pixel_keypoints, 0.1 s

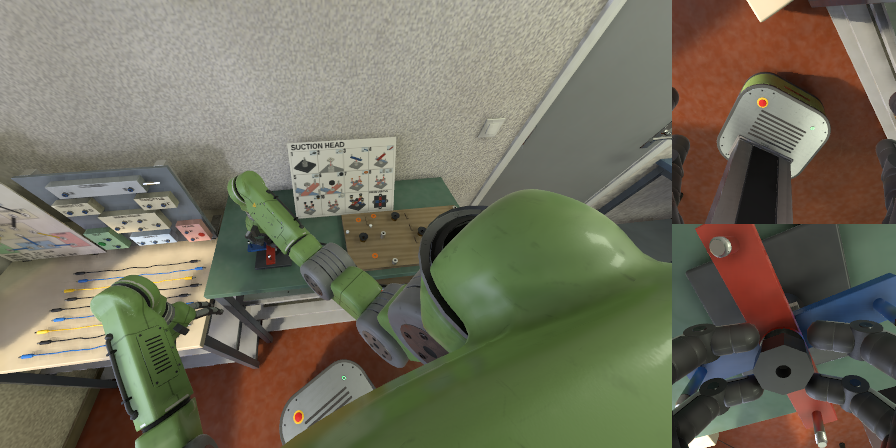R -232 62 787, 0 62 78, 98 15 -13, 26, tips 18 -21 130, 18 21 130, -18 21 131, -18 -21 131. L -387 299 613, 0 62 78, 44 -70 56, 126, tips 18 74 147, 18 -74 147, -18 -74 147, -18 74 147. Base. Head -35 52. Camera 737, 0 -62 -79

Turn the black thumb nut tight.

R425493500426527490442523509t500500500i500500501m500500500r500500500 L333643500379625500336703500 B500500500
